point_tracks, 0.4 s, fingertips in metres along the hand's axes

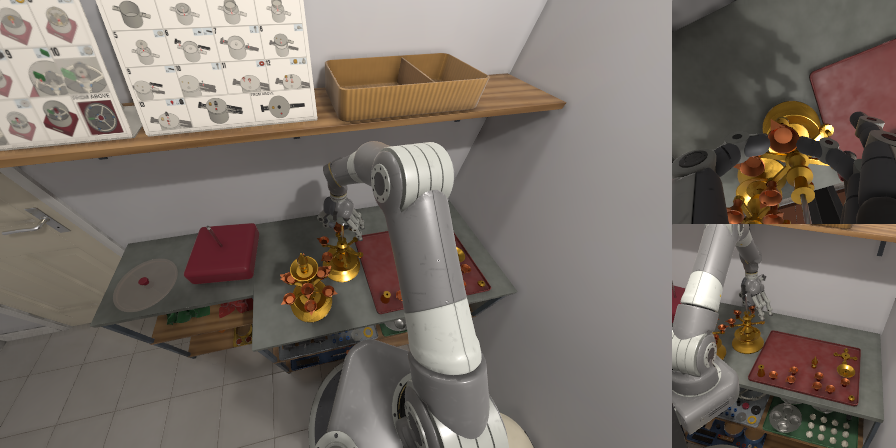R 12 16 934, 2 64 77, 98 15 -15, 31, tips 0 -29 158, 30 95 176, 0 25 160, -30 95 177. Base. Head 18 50. Camera 908, 0 -64 -77
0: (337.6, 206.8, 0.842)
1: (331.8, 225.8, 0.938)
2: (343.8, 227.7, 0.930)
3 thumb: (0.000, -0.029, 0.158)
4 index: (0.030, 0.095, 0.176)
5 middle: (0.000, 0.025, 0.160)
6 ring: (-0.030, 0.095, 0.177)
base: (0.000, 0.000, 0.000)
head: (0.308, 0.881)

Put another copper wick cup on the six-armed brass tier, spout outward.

0: (337.5, 207.3, 0.846)
1: (333.3, 226.4, 0.941)
2: (341.7, 228.3, 0.934)
3 thumb: (0.000, -0.023, 0.155)
4 index: (0.030, 0.094, 0.176)
5 middle: (0.000, 0.016, 0.156)
